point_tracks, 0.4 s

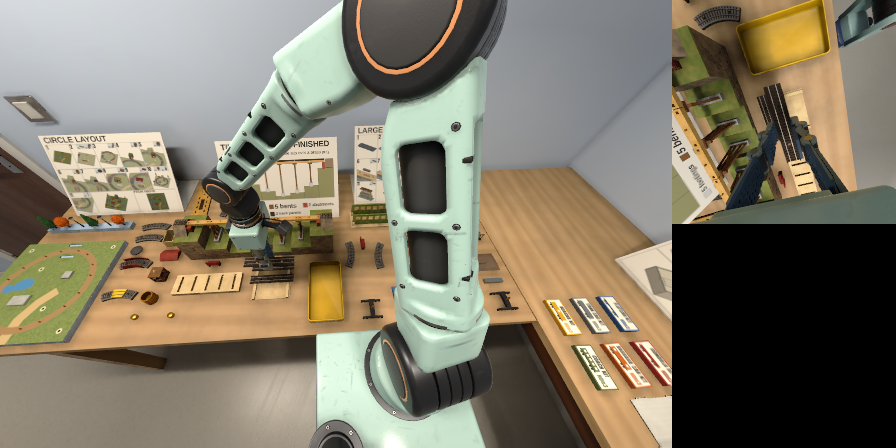R -188 96 618, 0 61 79, 5 79 -61, 25. Base. Camera 699, 0 -61 -79
0: (254.6, 232.6, 0.523)
1: (268.0, 250.6, 0.632)
2: (265.7, 265.1, 0.604)
base: (0.000, 0.000, 0.000)

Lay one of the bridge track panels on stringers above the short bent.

0: (273.2, 195.5, 0.549)
1: (283.1, 220.0, 0.655)
2: (281.8, 230.4, 0.632)
